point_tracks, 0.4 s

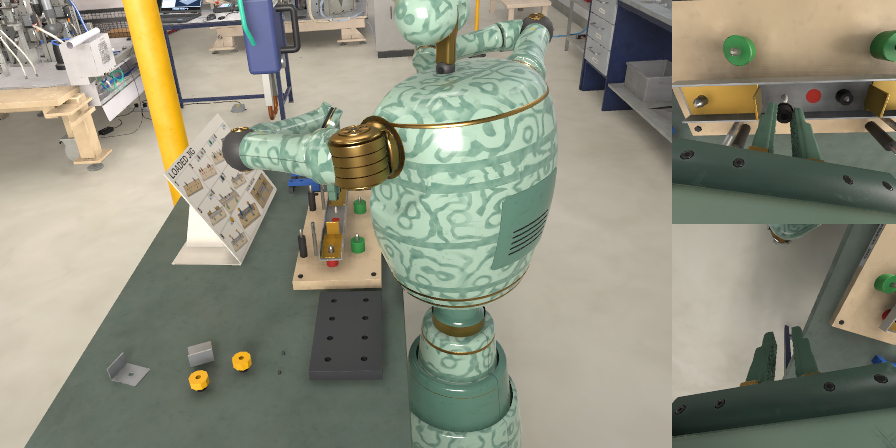R 258 -261 1622, 8 86 51, -89 29 -35, 20. L -4 -82 1565, 9 86 51, -31 51 -80, 17. Base. Camera 1693, -8 -86 -50
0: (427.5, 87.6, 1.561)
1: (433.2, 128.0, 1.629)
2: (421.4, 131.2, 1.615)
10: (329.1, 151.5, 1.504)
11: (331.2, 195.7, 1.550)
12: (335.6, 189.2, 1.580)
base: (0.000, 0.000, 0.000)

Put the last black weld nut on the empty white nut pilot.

10: (330.6, 157.6, 1.514)
11: (333.0, 200.1, 1.565)
12: (335.3, 196.6, 1.582)
